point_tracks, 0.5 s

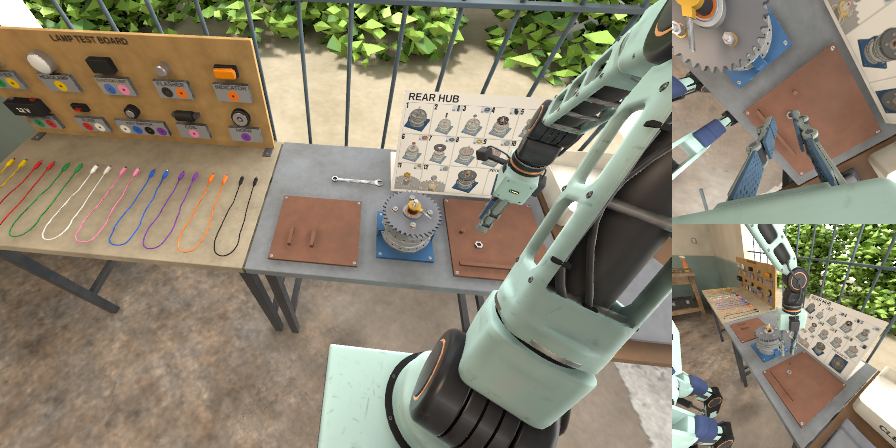R 376 -11 726, -1 58 82, 46 -72 52, 29. Base. Camera 712, 0 -57 -82
0: (508.5, 186.1, 0.628)
1: (482.6, 225.7, 0.713)
2: (486.4, 211.8, 0.738)
base: (0.000, 0.000, 0.000)

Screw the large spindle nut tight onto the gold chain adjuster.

0: (506.4, 207.9, 0.682)
1: (486.2, 242.8, 0.766)
2: (483.4, 227.7, 0.794)
